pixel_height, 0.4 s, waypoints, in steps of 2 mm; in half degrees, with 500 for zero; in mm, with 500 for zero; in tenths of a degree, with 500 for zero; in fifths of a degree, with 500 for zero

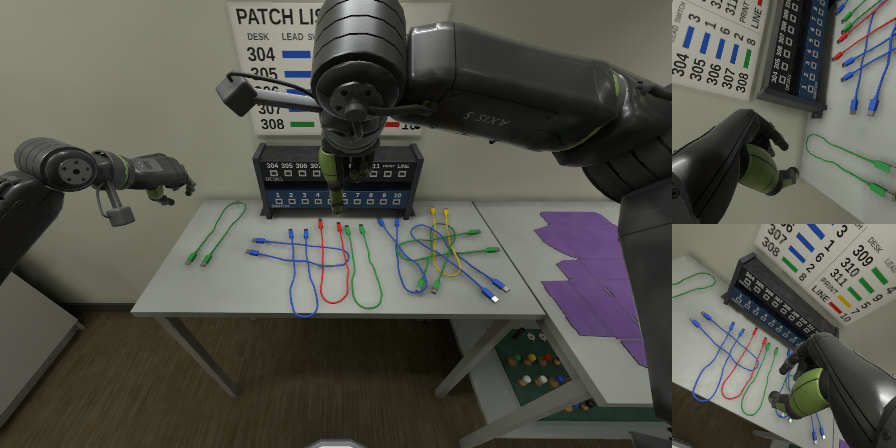R 2 228 319, 0 100 0, 0 0 100, 15, tips 15 25 125, 15 67 126, 6 43 74, -10 40 66, -22 39 60. L -361 338 474, -24 86 44, -72 14 -68, 15, tips 15 -26 125, 15 -67 126, 6 -43 74, -10 -40 66, -22 -39 60. Base. Head 0 42. Camera 1349, 0 67 75, 100 0 0

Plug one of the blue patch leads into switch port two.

R333198559498499503501t500500500i500501500m500500501r500500501l500500500 L214179511516530532500t500500500i500500500m500499500r500500500l500500501 B500500500
